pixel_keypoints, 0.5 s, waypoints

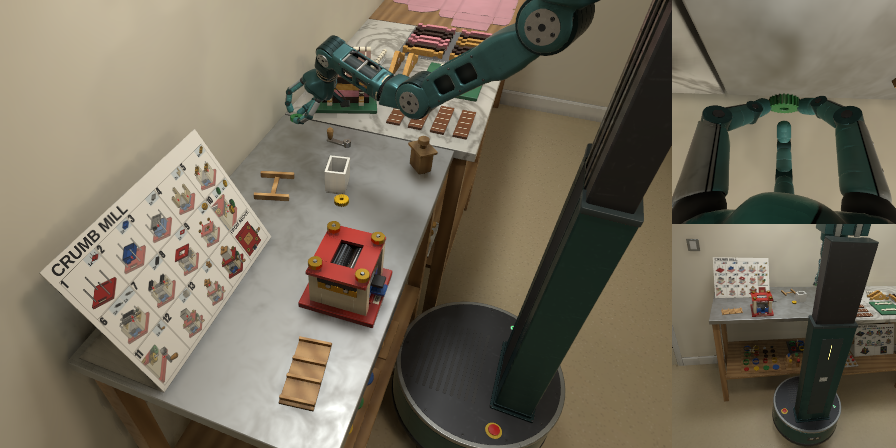R -117 -321 1451, -62 55 56, -51 26 -82, 28, tips 0 -26 152, 23 13 152, -13 7 148. Base. Camera 1700, 0 -72 -69

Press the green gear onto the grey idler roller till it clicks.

R475320449449369433443366445t500516493i479488489m510494495 B500500500
